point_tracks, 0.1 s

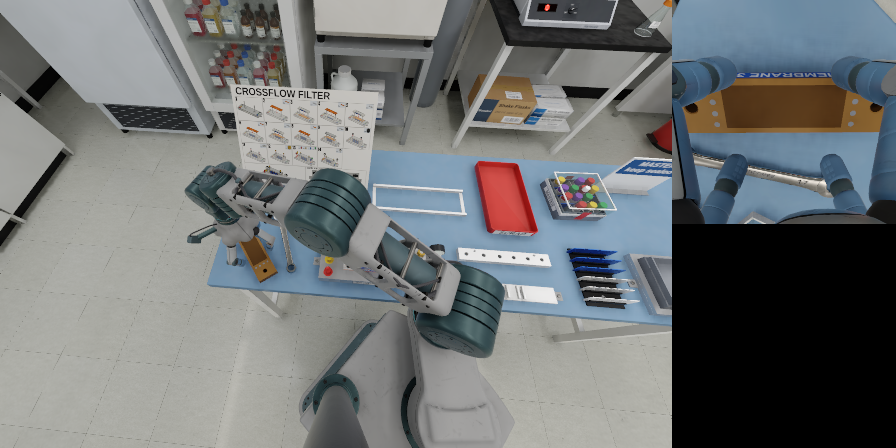R -248 53 754, 0 47 88, 21 -86 46, 99, tips 0 -59 157, 59 0 158, 0 59 158, -59 0 158. Base. Head 43 62. Camera 745, 0 -47 -89
0: (233.9, 221.7, 0.648)
1: (240.1, 261.0, 0.727)
2: (255.3, 223.4, 0.781)
3: (0.000, -0.059, 0.157)
4: (0.059, 0.000, 0.158)
5: (0.000, 0.059, 0.158)
6: (-0.059, 0.000, 0.158)
base: (0.000, 0.000, 0.000)
head: (0.758, 1.087)

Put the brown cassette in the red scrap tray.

0: (237.0, 226.2, 0.670)
1: (242.7, 263.9, 0.748)
2: (257.4, 227.0, 0.803)
